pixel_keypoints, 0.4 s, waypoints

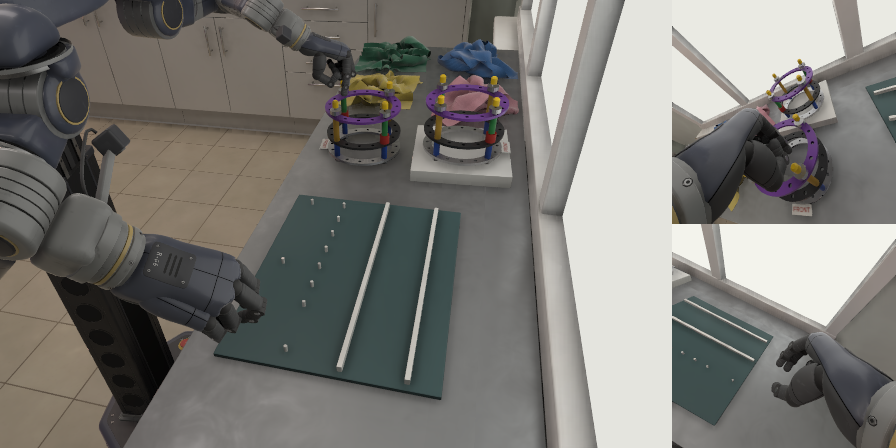R -121 90 557, 10 53 84, 99 7 -16, 24, tips 15 27 125, 24 66 125, 7 67 125, -10 40 66, -22 39 60. L 14 -297 1127, 26 80 55, -96 29 3, 0, tips 21 -44 80, 17 -49 125, 6 -44 74, -10 -40 66, -22 -39 60. Base. Camera 641, -4 -79 -62

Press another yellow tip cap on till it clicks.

R353544500369619501411624500t500500500i500501500m499501500r500500500l500500500 L528216484535300486543296486t501500499i500501500m500500501r500500500l500500500 B500500500
